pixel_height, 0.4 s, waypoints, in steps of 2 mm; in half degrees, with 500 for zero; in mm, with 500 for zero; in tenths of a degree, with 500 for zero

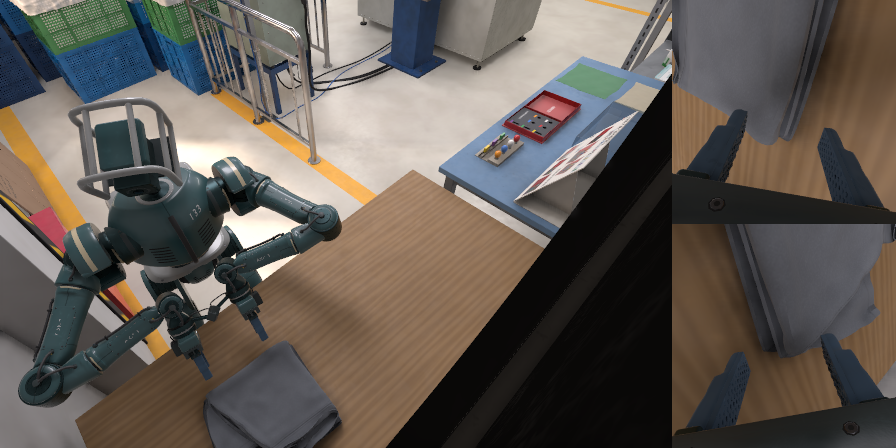R -406 1044 379, 33 78 -53, 45 -63 -64, 60. L -268 1043 484, 36 78 -52, -44 63 64, 60. Base. Camera 1945, -4 76 65, 100 5 0

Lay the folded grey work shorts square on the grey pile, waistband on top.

R198373471516499511514 L265326472515499510514 B500500500
